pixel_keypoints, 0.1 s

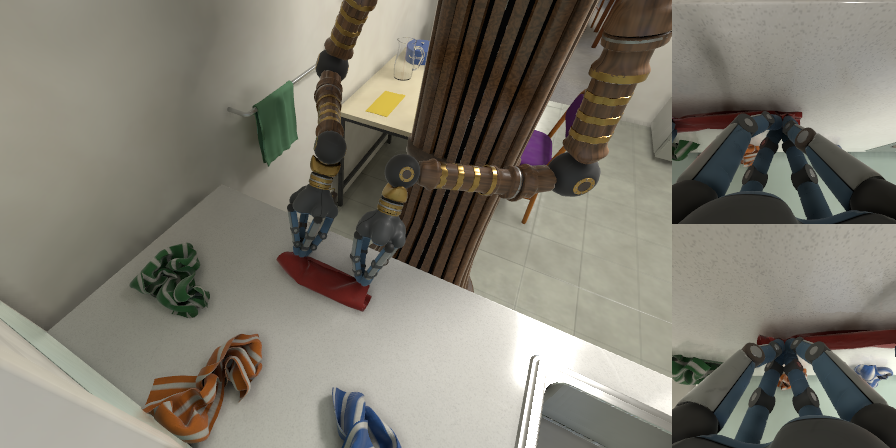R -94 66 931, -28 92 28, 32 37 -87, 0, tips 0 -11 182, 13 1 182, 1 8 183, -9 -1 183. L 76 135 876, -28 92 28, 90 16 40, 0, tips 0 8 183, 15 -2 179, 3 -10 181, -8 -3 183. Camera 1701, 0 -67 -75

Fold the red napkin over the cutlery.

R476474500464531503466538496t500523486i470499481m499469481r533501480 L543514500t500476486i476502485m497528482r530503482
